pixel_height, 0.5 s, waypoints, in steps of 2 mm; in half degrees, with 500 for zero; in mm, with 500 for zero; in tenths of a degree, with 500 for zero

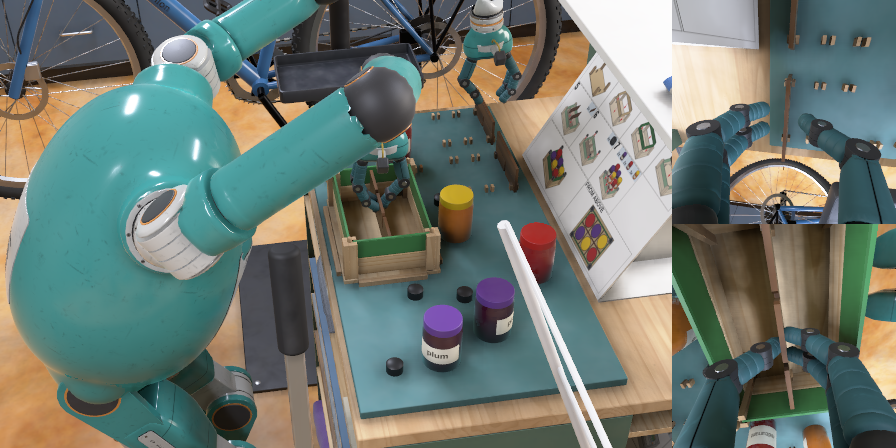R 37 972 1307, -4 100 -2, -100 -4 -6, 0, tips 0 -9 145, 12 6 146, -12 8 146. L 260 947 1601, 10 99 1, -99 10 -14, 28, tips 0 23 146, 12 -22 146, -12 -22 147. Base. Camera 1935, -2 62 79, 100 4 0

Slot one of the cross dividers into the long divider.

R378203477500500500500t500526485i500476486m500480490 L489103483500500500488t500492500i500506501m500508500 B500500500
